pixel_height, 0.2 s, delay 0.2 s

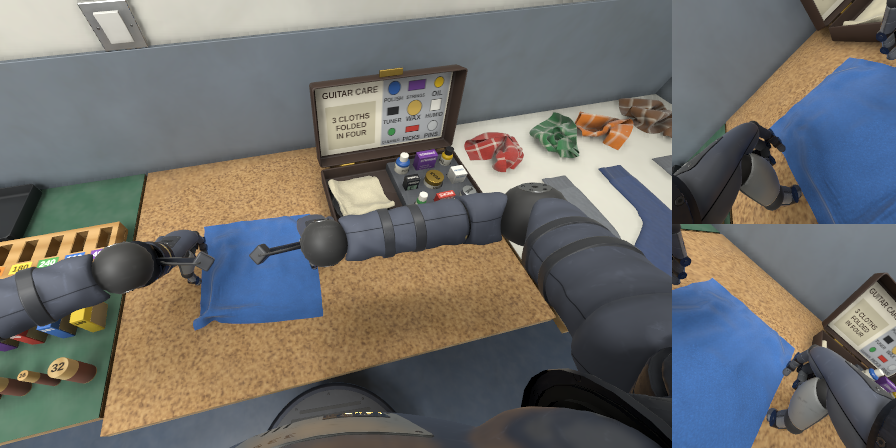R -56 578 331, 0 100 0, -23 0 97, 35, tips 15 13 124, 15 81 125, 6 43 74, -10 40 66, -22 39 59. L -295 578 296, 0 100 -1, 6 -1 -100, 35, tips 14 -12 124, 15 -81 125, 7 -43 74, -10 -40 66, -21 -39 60. Base. Head -8 55. Camera 627, 0 82 57, 100 0 0

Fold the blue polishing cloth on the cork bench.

R310256017500502500499t500500500i500499500m500500500r500500500l501500500 L206271017501498500501t500500500i500501500m500500500r500500500l501499500 E499500
